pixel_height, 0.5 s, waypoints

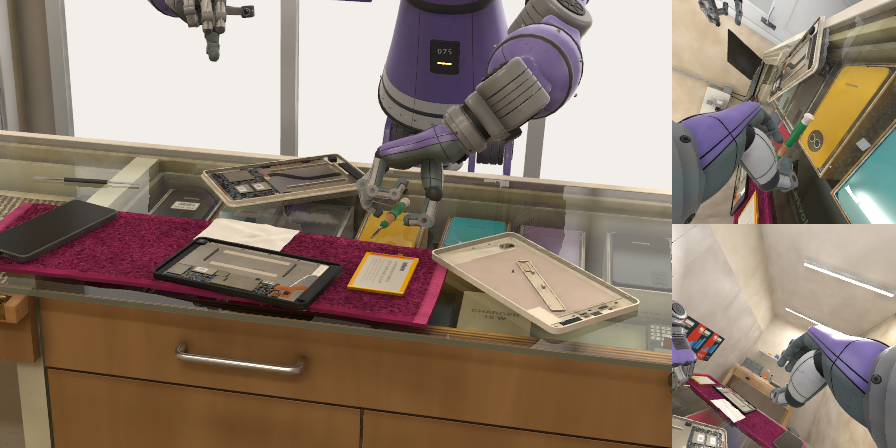R -161 355 1478, 15 52 -84, 7 -85 -52, 35, tips 15 21 124, 24 72 125, 6 72 125, -10 41 66. L 79 534 1261, -27 89 -37, 92 12 -38, 16, tips 17 -24 107, 17 -67 108, 6 -43 74, -10 -40 66. Camera 538, 1 39 92, 100 -2 0

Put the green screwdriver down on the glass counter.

R213038183500500500501t500500500i500499500m500501500r500500500 L402169071497500502498t500498500i500500500m500500500r500500500
